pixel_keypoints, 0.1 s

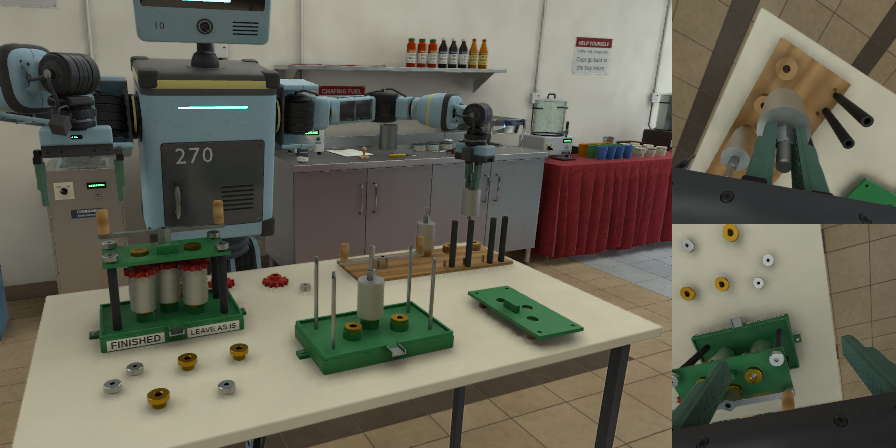R -447 -50 952, -1 96 27, -92 10 -38, 110. L 415 -121 1632, -1 96 27, 64 21 -74, 16. Base. Camera 540, 1 -96 -27

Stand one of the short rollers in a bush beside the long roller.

R241356500288454500208462500 L628373474628434477623432471 B500500500
